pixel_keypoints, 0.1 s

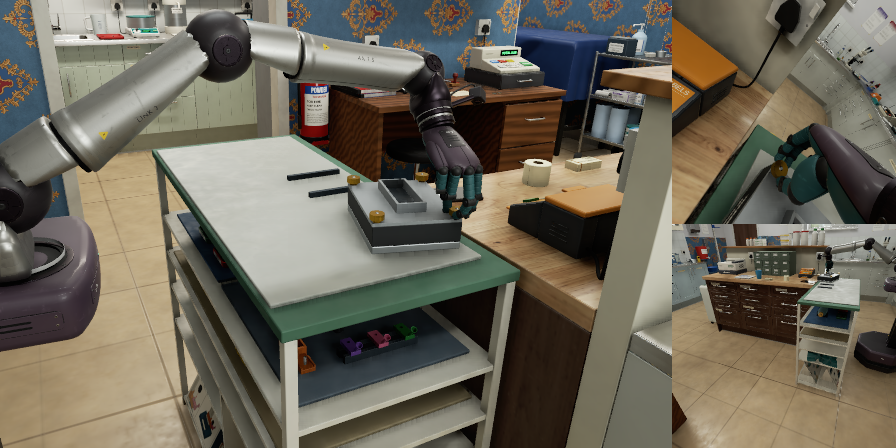R 204 -26 962, -1 92 39, 41 36 -83, 13, tips 7 32 123, 24 60 125, 6 60 125, -10 42 56, -22 42 51. Base. Camera 1294, 2 -92 -40

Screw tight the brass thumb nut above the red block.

R627371501617472496622478506t518531486i496485494m500485492r500501499l500500500 B500500500
